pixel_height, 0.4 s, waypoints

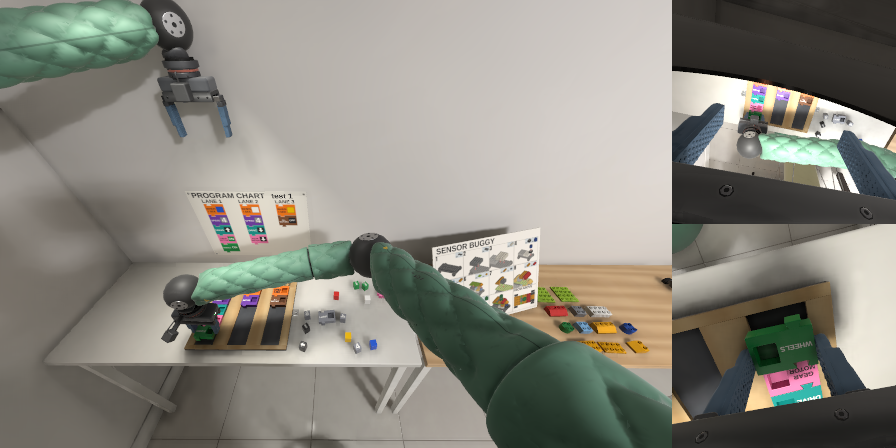R -415 718 345, -9 100 1, -100 -9 0, 57. L -341 185 607, 0 100 0, 100 0 0, 110. Camera 760, 0 63 77, 100 -1 0

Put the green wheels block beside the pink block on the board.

R206329031500500495490 L204131575500500500500
